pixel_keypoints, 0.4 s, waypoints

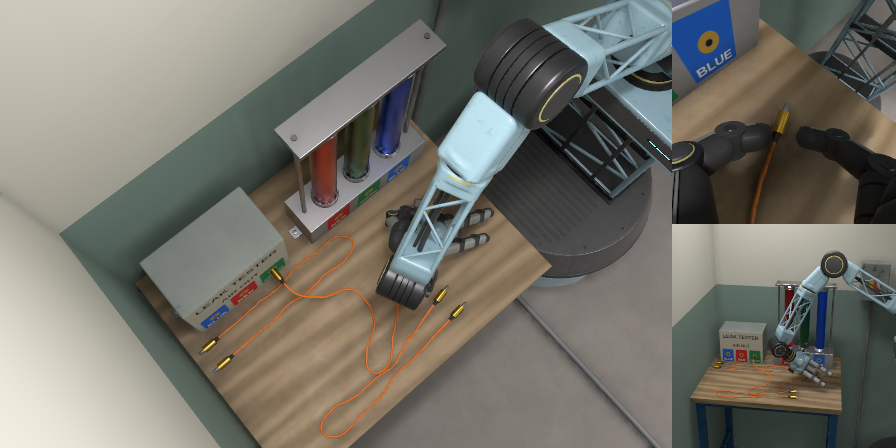R 198 -23 1486, 27 -46 84, 96 17 -22, 22, tips 0 -23 158, 30 125 157, 0 22 160, -30 125 157. Base. Camera 1448, 0 -29 -96

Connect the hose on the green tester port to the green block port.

R580519512579476512601482511t500500500i500500500m500500500r500500500 B500500500
